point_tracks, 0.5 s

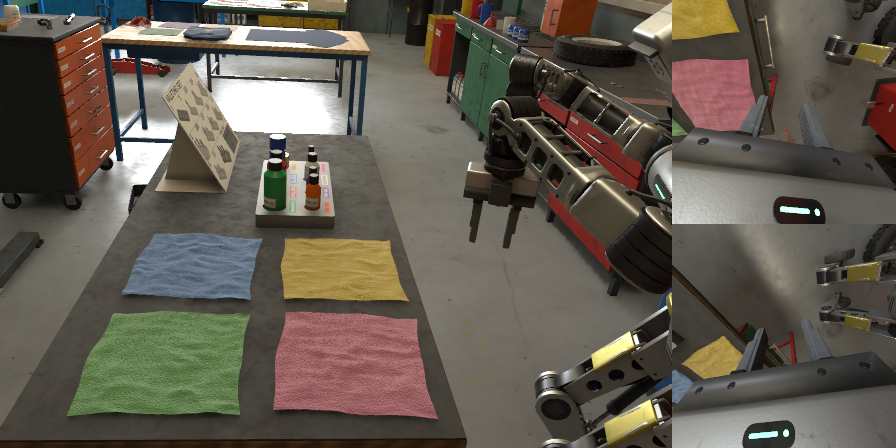R 388 -138 1276, -5 89 46, 96 17 -23, 48. L 261 22 954, -6 89 45, 96 18 -23, 44. Base. Camera 1474, 6 -89 -46
0: (517.1, 110.3, 1.221)
1: (491.1, 159.9, 1.283)
2: (521.9, 164.4, 1.268)
10: (502.8, 170.0, 0.900)
11: (508.7, 239.4, 0.947)
12: (469.9, 232.5, 0.962)
base: (0.000, 0.000, 0.000)

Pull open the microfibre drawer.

0: (516.9, 110.3, 1.221)
1: (490.9, 159.9, 1.283)
2: (521.8, 164.4, 1.268)
10: (502.6, 170.0, 0.900)
11: (508.5, 239.4, 0.947)
12: (469.8, 232.5, 0.962)
base: (-0.005, 0.000, 0.032)
